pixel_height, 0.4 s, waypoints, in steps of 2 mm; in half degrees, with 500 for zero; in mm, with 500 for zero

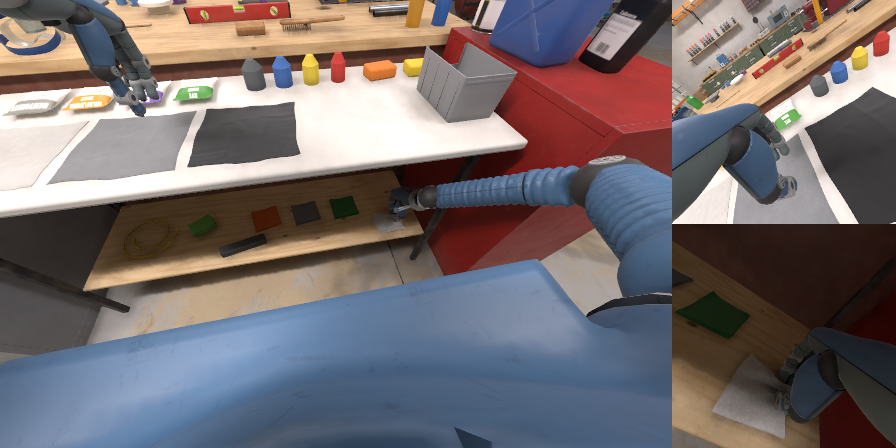R 295 880 683, 0 100 -1, -14 1 99, 23, tips 28 56 194, 37 103 198, 7 108 198, -22 109 194. L -460 255 551, 0 100 0, 19 0 -98, 48, tips 27 -38 198, 37 -111 199, 7 -112 199, -22 -113 194. Camera 1171, 0 81 58, 100 0 0

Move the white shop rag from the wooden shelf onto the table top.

R395215146500500500483t500510498i500493499m500492500r500493500 L140096458500500500500t500500500i500500500m500501500r500500500
